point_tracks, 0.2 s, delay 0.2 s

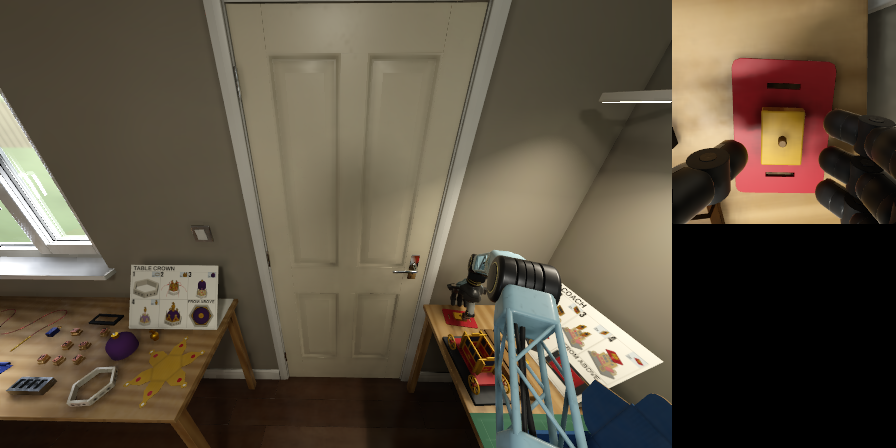R 614 414 1088, 0 87 50, 18 -49 85, 53, tips 0 -40 175, 30 37 178, 0 37 178, -30 37 178. Base. Camera 940, 0 -88 -47
0: (468.7, 290.6, 1.028)
1: (463.6, 314.6, 1.057)
2: (459.1, 302.2, 1.120)
3: (0.000, -0.040, 0.175)
4: (0.030, 0.037, 0.178)
5: (0.000, 0.037, 0.178)
6: (-0.030, 0.037, 0.178)
base: (0.000, 0.000, 0.000)

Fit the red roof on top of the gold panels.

0: (467.5, 293.8, 1.038)
1: (462.8, 317.5, 1.066)
2: (458.2, 305.0, 1.129)
3: (0.000, -0.039, 0.176)
4: (0.030, 0.038, 0.178)
6: (-0.030, 0.038, 0.178)
